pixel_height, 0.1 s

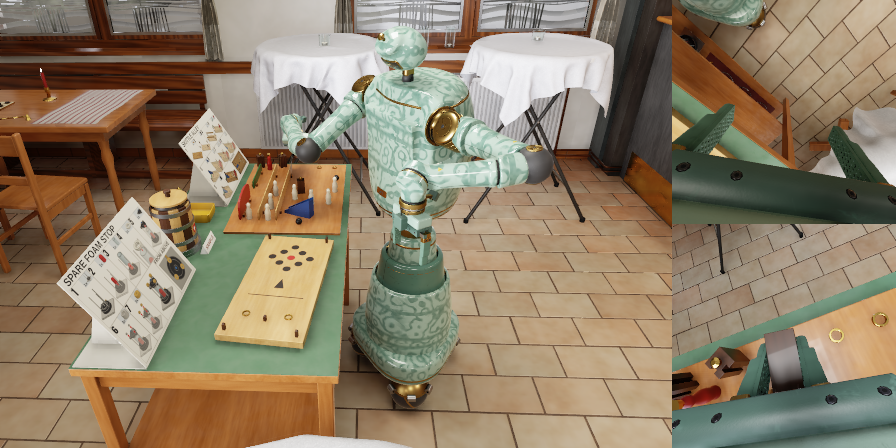R -171 853 2087, 11 81 57, 98 1 -20, 29. L 184 743 1128, 0 100 0, 47 0 -88, 110. Base. Camera 942, -1 51 86, 100 2 0

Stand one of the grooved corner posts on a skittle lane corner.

R300142130497500501490 L409248199 B500500500
